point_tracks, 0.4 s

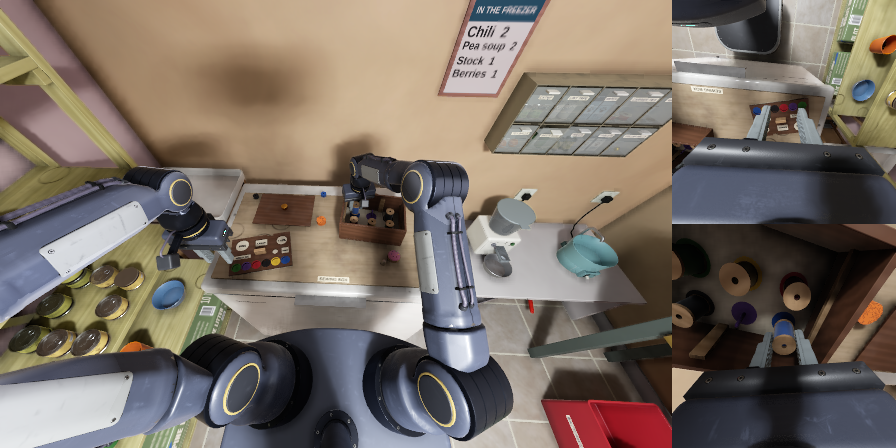R 78 -70 883, -3 49 87, -98 15 -12, 31. L -278 80 534, 1 60 80, -100 -3 3, 38. Base. Head 2 53. Camera 737, 0 -60 -80
0: (358.5, 186.0, 0.778)
1: (361.1, 204.3, 0.886)
2: (348.6, 206.2, 0.880)
10: (192.2, 226.9, 0.438)
11: (206.3, 256.0, 0.535)
12: (230.2, 256.8, 0.533)
base: (0.000, 0.000, 0.000)
head: (0.036, 0.926)

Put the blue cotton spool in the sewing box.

0: (358.2, 189.9, 0.793)
1: (360.2, 207.5, 0.901)
2: (348.9, 209.2, 0.895)
10: (192.3, 226.9, 0.438)
11: (206.3, 256.0, 0.535)
12: (230.2, 256.8, 0.533)
